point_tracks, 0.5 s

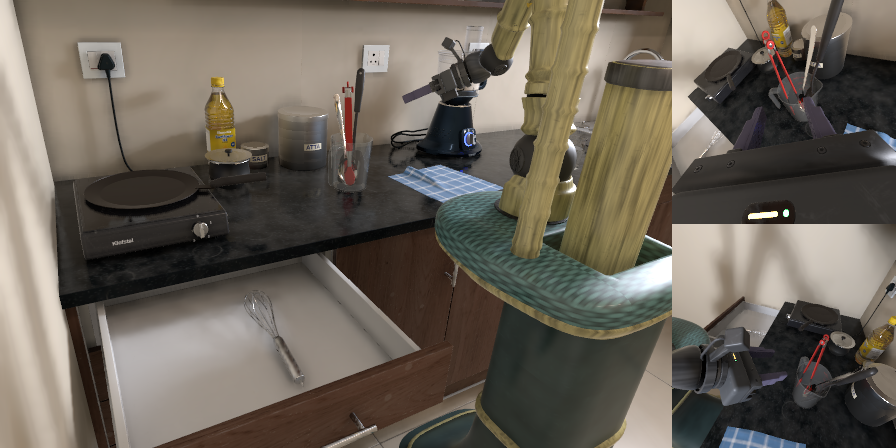R 190 -326 1216, -87 31 38, 29 -30 91, 53. Camera 620, 4 -90 -43
0: (453.9, 76.5, 1.170)
1: (406.6, 97.3, 1.183)
2: (410.9, 95.5, 1.249)

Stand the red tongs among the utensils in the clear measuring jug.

0: (454.4, 76.6, 1.168)
1: (407.0, 97.3, 1.181)
2: (411.3, 95.5, 1.247)
